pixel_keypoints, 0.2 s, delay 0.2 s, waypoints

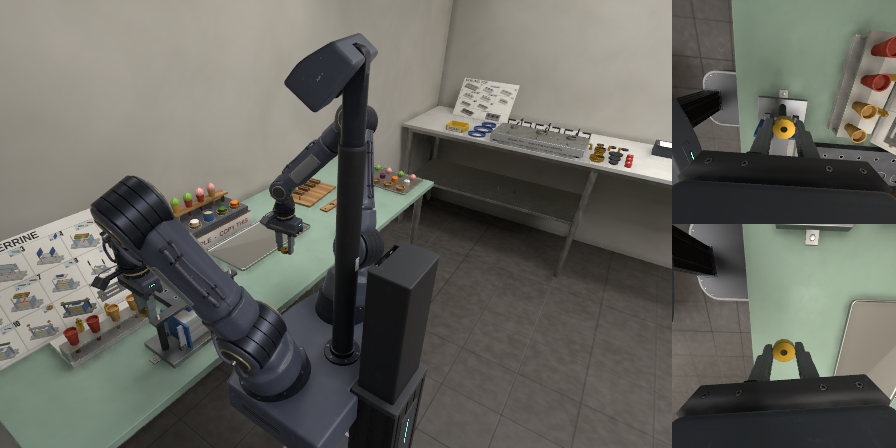R -167 82 1370, -3 86 51, -88 -26 39, 31. L -473 216 1036, -2 86 50, -82 -30 48, 30. Base. Camera 888, 3 -86 -50

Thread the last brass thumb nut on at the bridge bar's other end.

R431490457435539465430539452 L301570499309625493314629506 B500500500
